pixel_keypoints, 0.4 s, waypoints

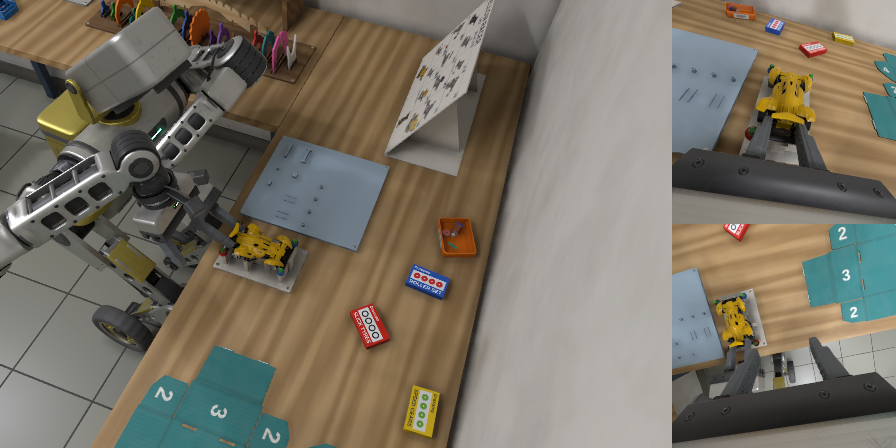R -258 31 957, 18 63 75, -34 76 -56, 68. L -219 24 1156, 73 58 35, -34 76 -56, 33. Base. Camera 1034, 5 -58 -82

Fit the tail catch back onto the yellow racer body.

R326457500 L341448483382513485393485485 B500500500
